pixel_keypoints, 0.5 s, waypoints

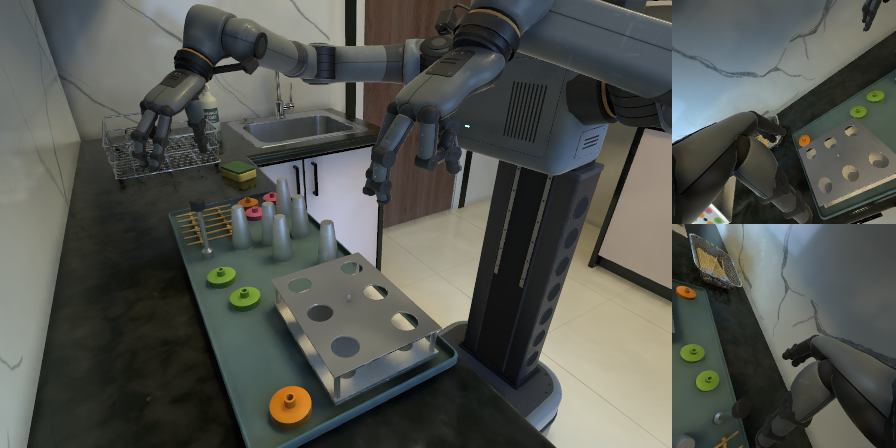R -272 -121 656, -14 88 45, -43 36 -83, 96, tips 17 -13 122, 29 106 123, 6 107 125, -13 40 67. L 93 -55 434, 2 88 48, 82 -28 49, 96, tips 17 13 122, 29 -106 123, 6 -107 125, -13 -40 67. Base. Camera 428, -2 -88 -48

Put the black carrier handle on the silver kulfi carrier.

R335284505376381501322408516t500500500i500500500m500500500r500500500 L591255499t500500500r500500500 B500500500
